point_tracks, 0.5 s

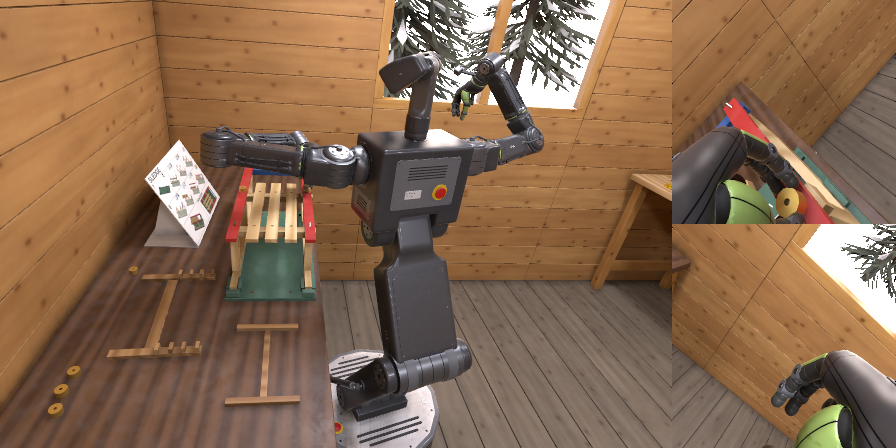R 468 -415 1550, -7 87 48, -19 -49 85, 34, tips 15 22 125, 24 71 126, 6 72 126, -10 40 66, -22 39 60. L -104 -133 1487, -8 87 49, -17 47 -86, 22, tips 15 -29 124, 24 -64 125, 6 -68 125, -10 -40 66, -21 -38 59. Base. Camera 831, 7 -87 -48
0: (465.7, 80.7, 1.492)
1: (461.7, 115.5, 1.527)
2: (455.3, 111.8, 1.573)
3: (0.015, 0.022, 0.125)
4: (0.024, 0.071, 0.126)
5: (0.006, 0.072, 0.126)
6: (-0.010, 0.040, 0.066)
7: (-0.022, 0.039, 0.060)
10: (308.0, 155.0, 1.428)
11: (305.2, 188.6, 1.469)
12: (307.8, 184.1, 1.505)
13: (0.015, -0.029, 0.124)
14: (0.024, -0.064, 0.125)
15: (0.006, -0.068, 0.125)
16: (-0.010, -0.040, 0.066)
17: (-0.021, -0.038, 0.059)
base: (0.000, 0.000, 0.000)

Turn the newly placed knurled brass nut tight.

0: (465.5, 80.8, 1.492)
1: (461.6, 115.6, 1.527)
2: (455.2, 111.9, 1.573)
4: (0.024, 0.072, 0.126)
5: (0.006, 0.071, 0.126)
7: (-0.021, 0.039, 0.059)
10: (307.6, 155.3, 1.429)
11: (304.6, 187.8, 1.477)
12: (307.3, 185.3, 1.498)
13: (0.016, -0.034, 0.123)
14: (0.024, -0.060, 0.124)
15: (0.006, -0.065, 0.124)
16: (-0.010, -0.041, 0.062)
17: (-0.020, -0.039, 0.056)
